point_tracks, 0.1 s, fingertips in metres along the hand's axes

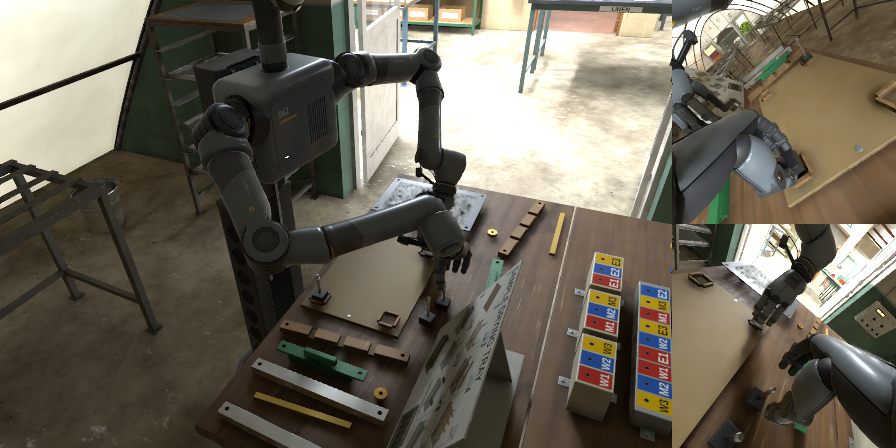R 265 122 1181, 7 82 57, 48 -52 70, 54, tips 17 11 124, 27 81 125, 6 82 124, -16 82 121. L 261 46 1381, 6 82 57, 47 -53 71, 26, tips 17 -26 123, 25 -68 125, 6 -68 125, -14 -61 121. Base. Camera 893, -6 -82 -57
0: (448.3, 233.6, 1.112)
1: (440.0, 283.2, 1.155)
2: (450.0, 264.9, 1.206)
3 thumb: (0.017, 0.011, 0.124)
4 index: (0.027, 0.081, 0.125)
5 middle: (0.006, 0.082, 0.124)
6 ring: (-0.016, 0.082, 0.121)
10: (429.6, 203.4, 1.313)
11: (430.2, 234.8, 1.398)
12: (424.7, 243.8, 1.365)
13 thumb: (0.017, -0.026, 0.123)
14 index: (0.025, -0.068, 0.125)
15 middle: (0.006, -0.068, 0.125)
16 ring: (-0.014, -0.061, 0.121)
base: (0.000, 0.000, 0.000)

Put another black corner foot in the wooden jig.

0: (448.3, 233.6, 1.112)
1: (440.0, 283.3, 1.154)
2: (450.1, 264.8, 1.206)
5 middle: (0.006, 0.082, 0.125)
10: (429.6, 205.3, 1.317)
11: (429.3, 238.0, 1.396)
12: (425.5, 244.1, 1.374)
13 thumb: (0.022, -0.056, 0.112)
14 index: (0.023, -0.049, 0.119)
15 middle: (0.006, -0.057, 0.121)
